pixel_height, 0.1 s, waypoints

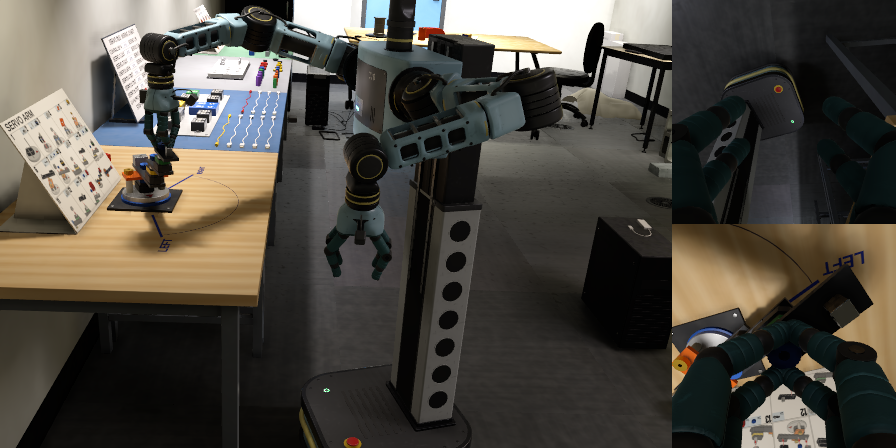R -390 456 1606, 0 100 0, -24 0 -97, 0, tips 19 -1 128, 19 7 132, -19 2 129, -19 -4 130. L 69 539 1147, 1 98 17, -100 0 5, 54, tips 19 35 131, 19 -35 131, -19 -35 131, -19 35 131. Base. Camera 674, 2 37 93, 100 -6 0

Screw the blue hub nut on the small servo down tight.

R162141219500511500500t499523484i500460467m500467473r500535472 L356265135501500500499t500499500i500500500m500500500r500500500 B500500500
